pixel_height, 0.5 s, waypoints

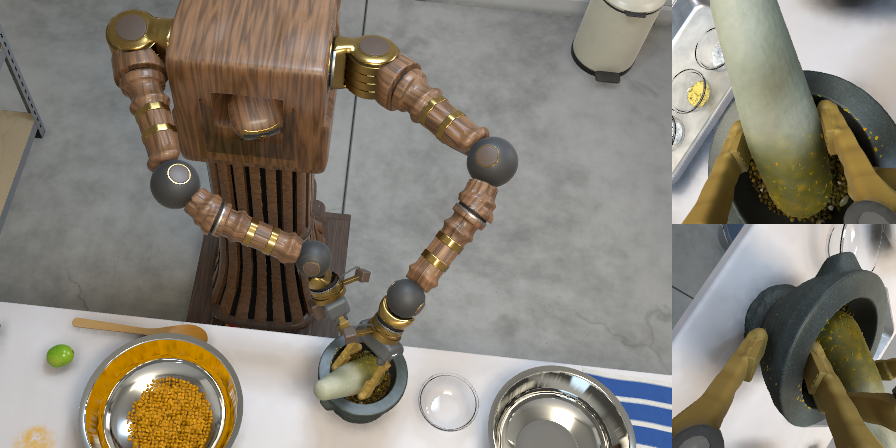R 93 1596 669, 38 80 -46, 26 -57 -78, 33. L 96 1570 577, -44 76 -47, -65 10 75, 62. Camera 1709, 3 86 51, 100 -4 0

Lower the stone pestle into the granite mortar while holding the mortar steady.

R349339117498500499467 L351377138499500500515
